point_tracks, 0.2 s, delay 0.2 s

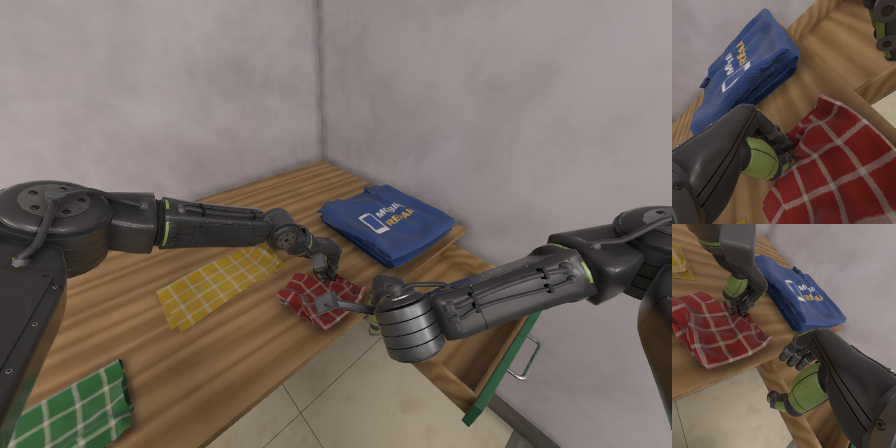R 77 179 509, -7 70 71, 20 -69 70, 46, tips 15 16 124, 21 77 125, 4 77 125, -12 78 121, -28 80 109. L -22 134 662, 0 81 59, -76 38 -53, 0, tips 14 -36 124, 21 -51 126, 5 -49 126, -13 -47 122, -28 -49 109. Base. Head 0 36. Camera 1295, 0 -81 -59
0: (386.3, 280.3, 0.425)
1: (372.1, 329.6, 0.486)
2: (375.3, 298.5, 0.533)
3: (0.015, 0.016, 0.124)
4: (0.021, 0.077, 0.125)
5: (0.004, 0.077, 0.125)
6: (-0.012, 0.078, 0.121)
7: (-0.028, 0.080, 0.109)
10: (325.6, 239.1, 0.591)
11: (323.5, 277.0, 0.656)
12: (329.5, 273.2, 0.667)
13: (0.014, -0.036, 0.124)
14: (0.021, -0.051, 0.126)
15: (0.005, -0.049, 0.126)
16: (-0.013, -0.047, 0.122)
17: (-0.028, -0.049, 0.109)
base: (0.000, 0.000, 0.000)
head: (0.000, 0.628)

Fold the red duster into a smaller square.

0: (386.3, 280.2, 0.425)
1: (372.0, 329.6, 0.487)
2: (375.2, 298.4, 0.533)
10: (322.9, 237.7, 0.585)
11: (322.2, 275.7, 0.652)
12: (328.6, 271.9, 0.662)
13: (0.020, -0.076, 0.102)
14: (0.018, -0.026, 0.113)
15: (0.005, -0.035, 0.119)
head: (0.000, 0.630)
